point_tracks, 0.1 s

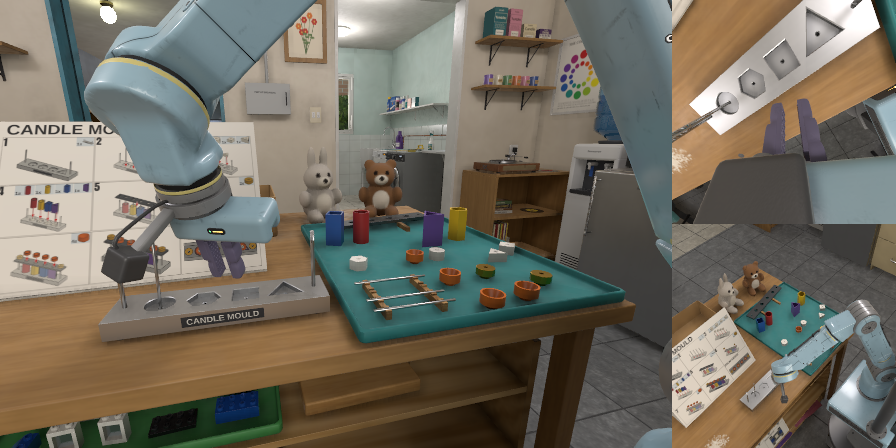R -136 49 386, 6 80 59, 99 4 -16, 14. Base. Camera 232, -1 -97 -25
0: (186.9, 173.9, 0.315)
1: (207.1, 263.7, 0.389)
2: (233.8, 265.5, 0.384)
base: (0.000, 0.000, 0.000)

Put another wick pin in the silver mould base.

0: (247.5, 160.4, 0.347)
1: (251.3, 258.3, 0.398)
2: (275.0, 262.3, 0.385)
